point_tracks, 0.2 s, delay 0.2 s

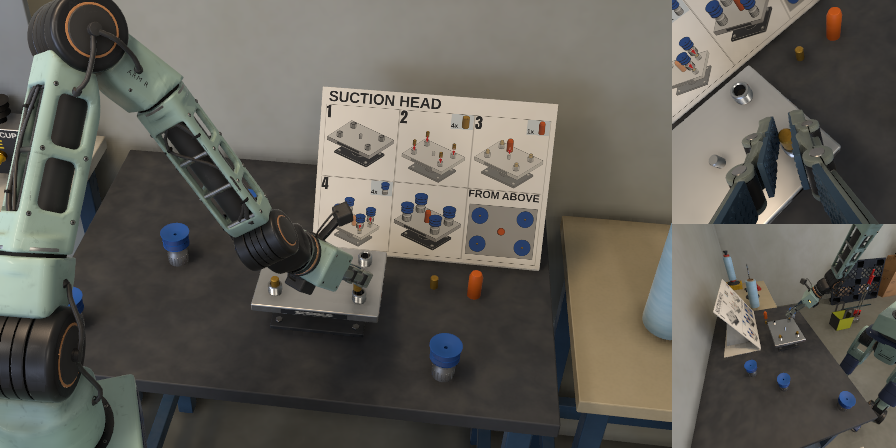R 32 81 1423, 45 21 87, 77 40 -49, 13. Base. Camera 1930, 0 -77 -64
0: (320.7, 260.5, 1.319)
1: (347.4, 269.3, 1.431)
2: (363.3, 278.1, 1.415)
base: (0.000, 0.000, 0.000)

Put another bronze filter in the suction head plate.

0: (322.9, 261.8, 1.323)
1: (352.3, 272.0, 1.432)
2: (362.1, 277.4, 1.422)
